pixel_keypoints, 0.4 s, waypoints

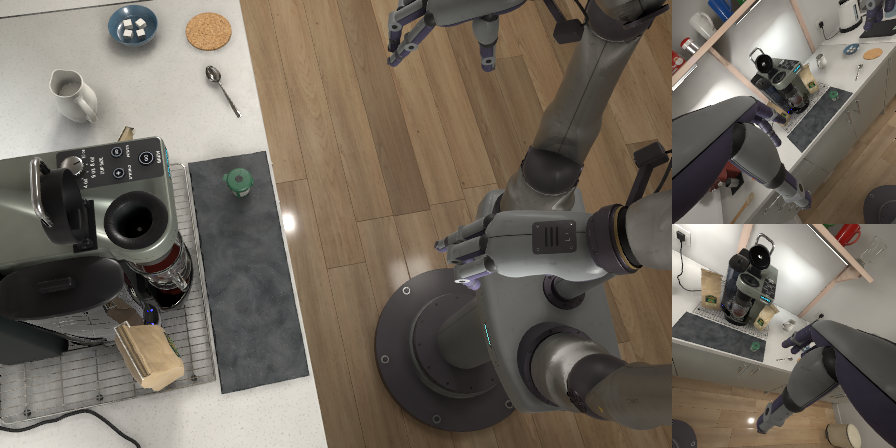R 141 -223 791, -7 35 94, -99 -12 -3, 106, tips 16 -12 136, 28 115 137, 6 116 138, -18 116 134. L 188 43 696, -7 35 94, 99 12 3, 90, tips 17 12 136, 28 -115 137, 6 -75 133, -14 -77 133. Camera 1099, 7 -35 -94

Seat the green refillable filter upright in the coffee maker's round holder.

R629155500 L697500500696559500620545500t500500500i500501500m500537466r503545459
